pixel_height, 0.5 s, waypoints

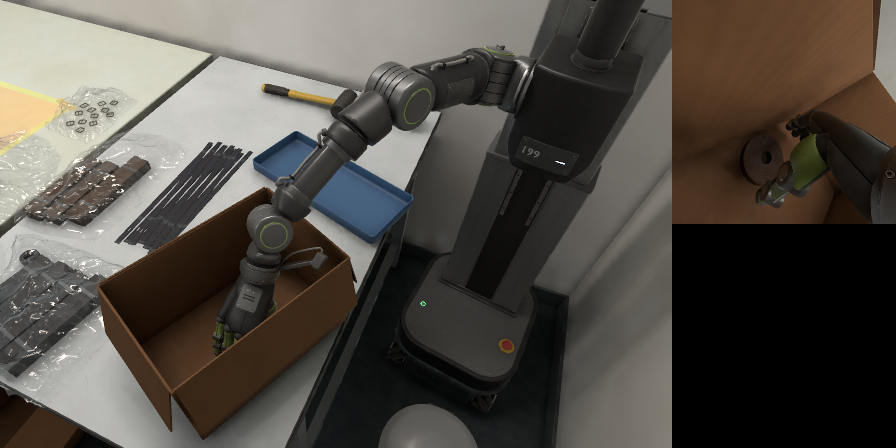R -123 733 365, -4 100 3, -34 2 -94, 83, tips 16 -6 112, 25 103 108, 6 105 113, -12 105 108, -30 100 89. Camera 797, 2 75 66, 100 -2 0

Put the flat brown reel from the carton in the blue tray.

R260349028501499501500t500500500i500500500m500500500r500500500l500500500
